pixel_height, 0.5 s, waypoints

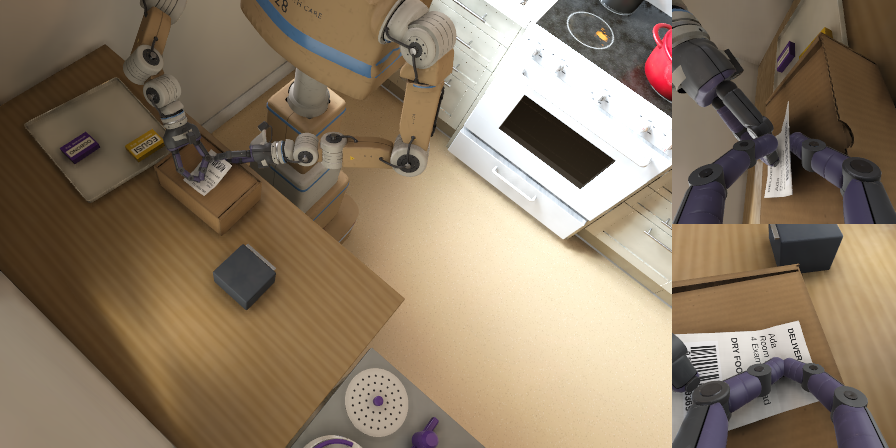R -175 1173 672, 37 75 -55, -81 -3 -58, 0, tips 0 -6 145, 0 4 145. L -120 1156 723, -94 33 -2, 30 87 40, 7, tips 0 11 146, 0 -13 146. Base. Camera 1286, 15 89 43, 99 -16 0

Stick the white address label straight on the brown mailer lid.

R197177106501501501500t500523488i500469480 L220157130500500500513t500511500i500497501 B500500500
